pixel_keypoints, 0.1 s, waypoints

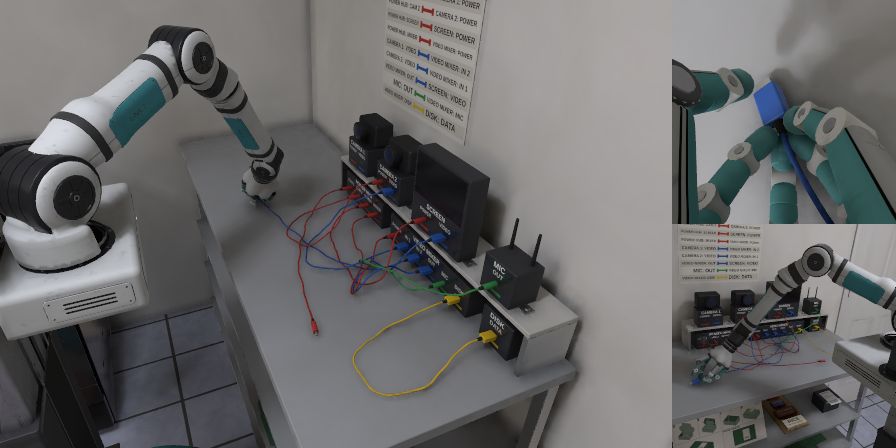R -245 -91 1510, -26 31 91, 30 93 -23, 28, tips 0 -44 147, 12 -3 148, 6 9 148, -7 9 148, -12 -3 148. Base. Camera 755, 0 -85 -53

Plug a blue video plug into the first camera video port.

R421417474420430478422448479t500501500i486503492m498498498r502497499l514503492 B500500500
